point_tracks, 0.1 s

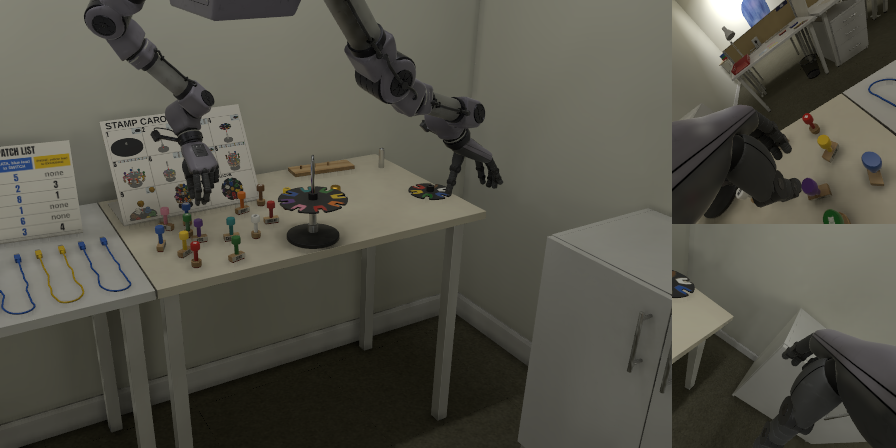R 329 -97 1744, -1 91 41, 87 -19 46, 96, tips 15 -12 123, 26 105 124, 5 106 125, -16 106 122, -40 102 103. L -361 -70 1810, -4 93 37, -56 -33 76, 34, tips 15 -22 125, 23 -71 126, 5 -72 126, -11 -40 66, -27 -38 59. Base. Camera 1608, 1 -91 -41
0: (471.2, 137.7, 1.695)
1: (448.4, 188.1, 1.717)
2: (484.9, 180.2, 1.770)
3: (0.015, -0.012, 0.123)
4: (0.026, 0.105, 0.124)
5: (0.005, 0.106, 0.125)
6: (-0.016, 0.106, 0.122)
7: (-0.040, 0.102, 0.103)
10: (193.6, 151.2, 1.766)
11: (191.2, 192.8, 1.831)
12: (199.7, 199.1, 1.790)
13: (0.015, -0.022, 0.125)
14: (0.023, -0.071, 0.126)
15: (0.005, -0.072, 0.126)
16: (-0.011, -0.040, 0.066)
17: (-0.027, -0.038, 0.059)
base: (0.000, 0.000, 0.000)

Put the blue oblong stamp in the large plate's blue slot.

0: (471.3, 137.7, 1.695)
1: (448.6, 188.1, 1.717)
2: (485.0, 180.2, 1.770)
10: (171.4, 156.5, 1.749)
11: (172.3, 197.7, 1.818)
12: (177.4, 204.8, 1.774)
15: (0.005, -0.071, 0.126)
